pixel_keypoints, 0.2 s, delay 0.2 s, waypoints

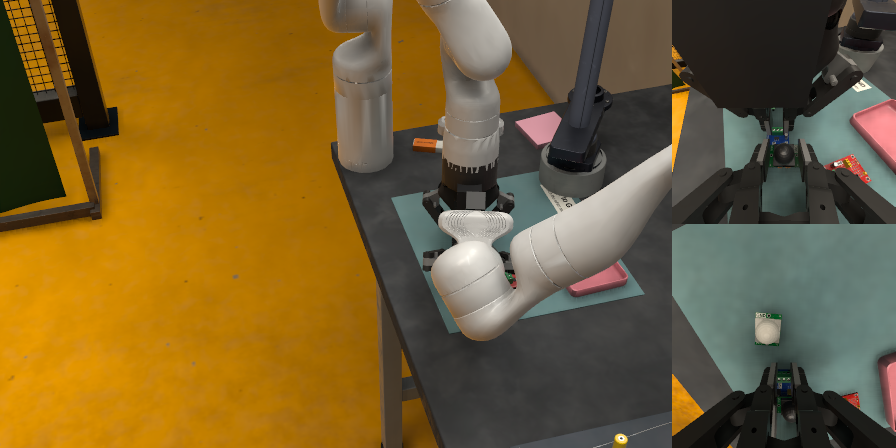R 189 18 1299, 5 78 62, 99 3 -13, 14. L 191 47 1257, 14 -8 99, 99 4 -13, 31. Camera 894, -5 -76 -65

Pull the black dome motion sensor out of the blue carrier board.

R631423501621523500634524502 L636559498641545500626544496
